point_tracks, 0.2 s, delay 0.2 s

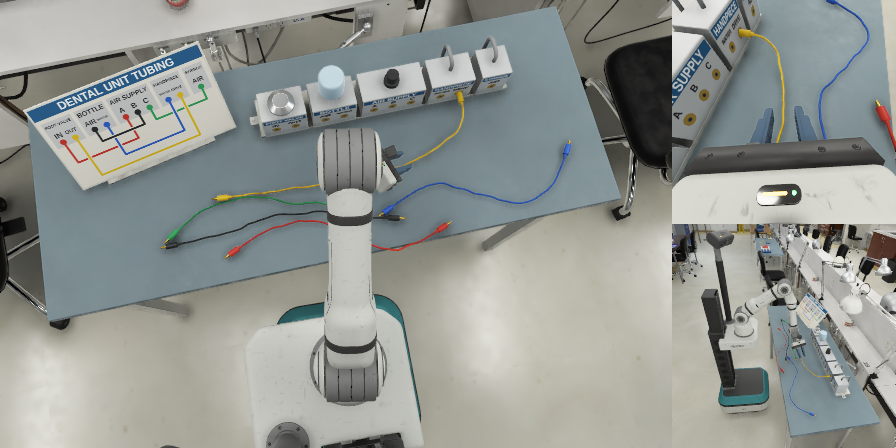R 166 -157 1357, 66 -23 71, 50 84 -19, 30. Base. Camera 1367, 0 -22 -98
0: (371.8, 168.1, 1.271)
1: (396.0, 152.4, 1.362)
2: (406.3, 168.7, 1.352)
base: (0.000, 0.000, 0.000)

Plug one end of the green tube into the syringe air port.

0: (347.9, 176.7, 1.281)
1: (380.8, 167.7, 1.364)
2: (386.1, 186.0, 1.354)
